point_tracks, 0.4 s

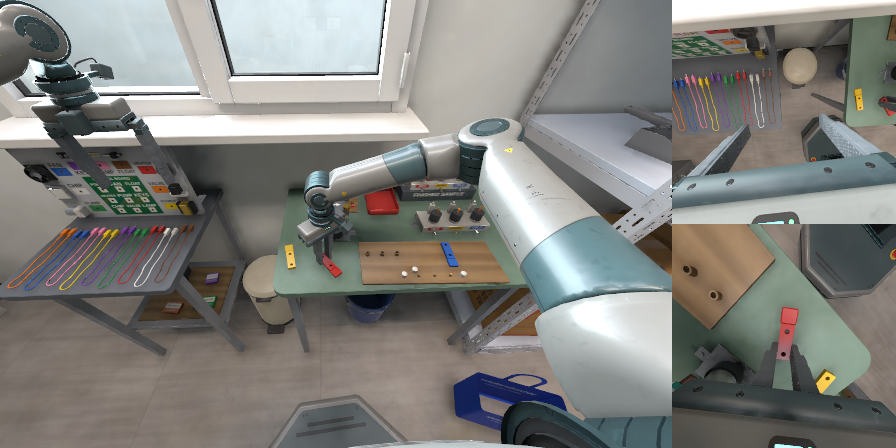R -38 105 703, 0 71 71, -78 44 -45, 23. L -460 -102 516, 0 71 71, 99 -8 9, 128. Base. Camera 586, 0 -71 -71
0: (321.5, 230.2, 0.618)
1: (328.3, 253.1, 0.713)
2: (317.4, 260.0, 0.693)
10: (96.4, 126.0, 0.431)
11: (169.4, 176.7, 0.522)
12: (100.7, 181.0, 0.510)
base: (0.000, 0.000, 0.000)

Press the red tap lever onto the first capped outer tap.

0: (320.7, 226.7, 0.609)
1: (324.9, 252.1, 0.698)
2: (319.7, 255.4, 0.689)
10: (96.5, 126.0, 0.431)
11: (169.5, 176.7, 0.522)
12: (100.8, 181.0, 0.510)
